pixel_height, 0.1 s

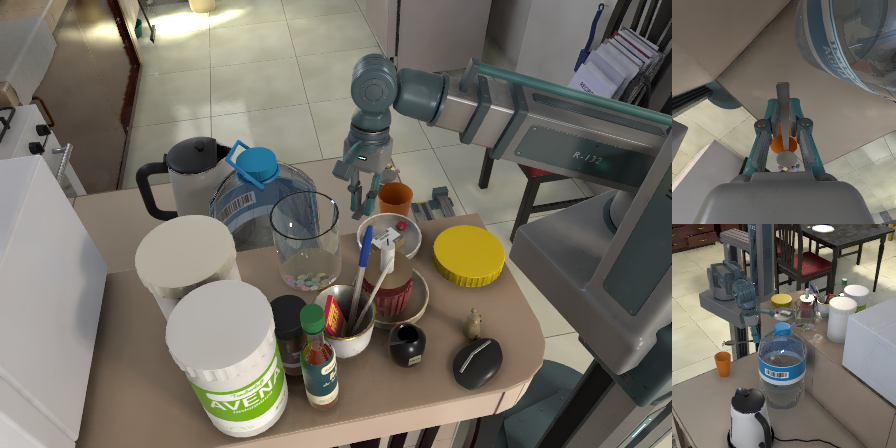R 22 626 648, -8 99 -13, -90 -2 44, 13. Base. Camera 842, -3 72 69, 100 4 0

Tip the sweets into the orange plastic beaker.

R367214181501502499487 B500500500
